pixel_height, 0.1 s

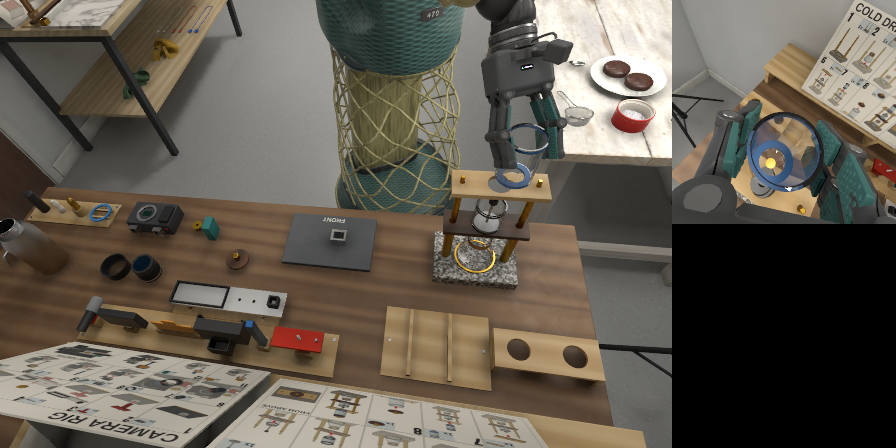R 238 453 428, 13 71 -69, -98 1 -19, 57. Camera 846, -9 81 57, 99 11 0

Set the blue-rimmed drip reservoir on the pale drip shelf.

R525150393500500500490
